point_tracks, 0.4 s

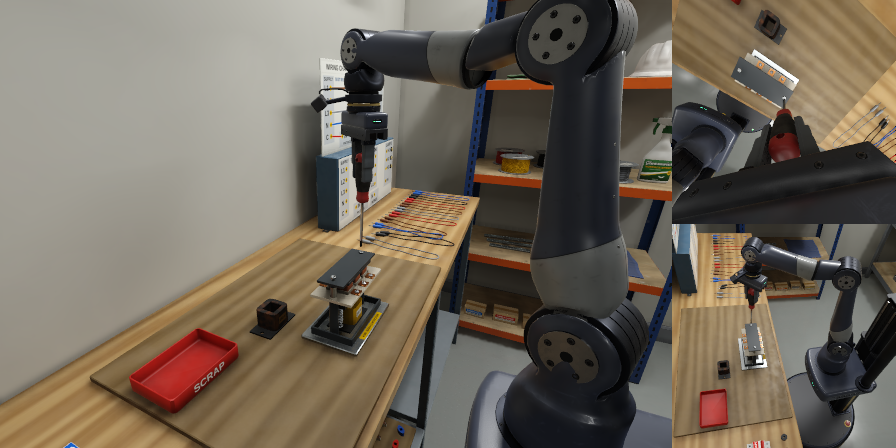R 53 -102 713, 1 93 36, -38 -33 86, 31. Base. Camera 489, -1 -93 -36
0: (362.4, 110.8, 0.670)
1: (367.1, 175.6, 0.691)
2: (355.8, 170.4, 0.736)
base: (0.000, 0.000, 0.000)

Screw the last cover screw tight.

0: (358.0, 108.5, 0.651)
1: (362.2, 173.0, 0.690)
2: (352.3, 172.0, 0.698)
